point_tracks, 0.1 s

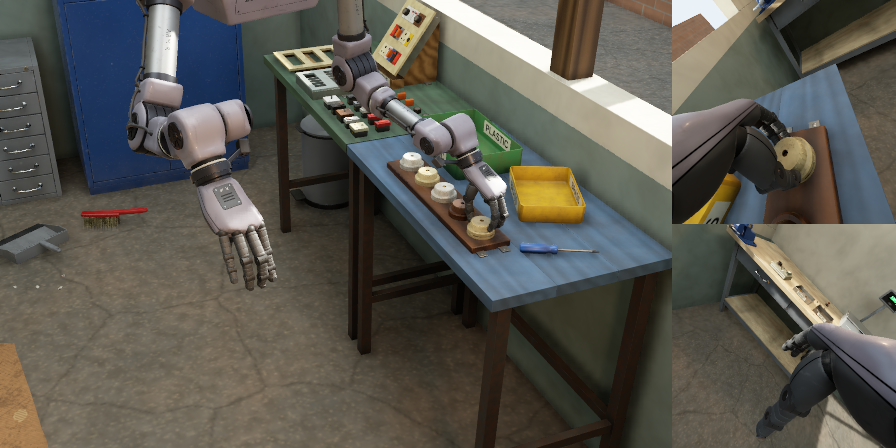R -144 60 1353, 0 86 50, 62 40 -68, 96, tips 15 -12 123, 26 105 124, 5 106 125, -16 106 122, -40 102 103. L 347 -6 2010, 0 87 50, -72 -35 60, 44, tips 15 -17 124, 23 -76 125, 5 -76 125, -12 -42 56, -28 -40 51. Base. Camera 1820, 0 -86 -50
0: (240.4, 194.1, 1.292)
1: (225.7, 245.2, 1.392)
2: (265.1, 276.1, 1.313)
3: (0.015, -0.012, 0.123)
4: (0.026, 0.105, 0.124)
5: (0.005, 0.106, 0.125)
6: (-0.016, 0.106, 0.122)
7: (-0.040, 0.102, 0.103)
10: (485.6, 175.1, 1.950)
11: (469.9, 215.8, 2.029)
12: (492.2, 225.0, 1.991)
13: (0.015, -0.017, 0.124)
14: (0.023, -0.076, 0.125)
15: (0.005, -0.076, 0.125)
16: (-0.012, -0.042, 0.056)
17: (-0.028, -0.040, 0.051)
base: (0.000, 0.000, 0.000)

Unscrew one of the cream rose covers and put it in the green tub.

0: (240.9, 194.1, 1.292)
1: (226.1, 245.2, 1.392)
2: (265.5, 276.1, 1.313)
10: (485.7, 175.7, 1.950)
11: (470.7, 219.2, 2.017)
12: (491.5, 222.4, 2.004)
13: (0.016, -0.039, 0.120)
14: (0.022, -0.065, 0.123)
15: (0.005, -0.066, 0.123)
16: (-0.011, -0.041, 0.057)
17: (-0.027, -0.039, 0.052)
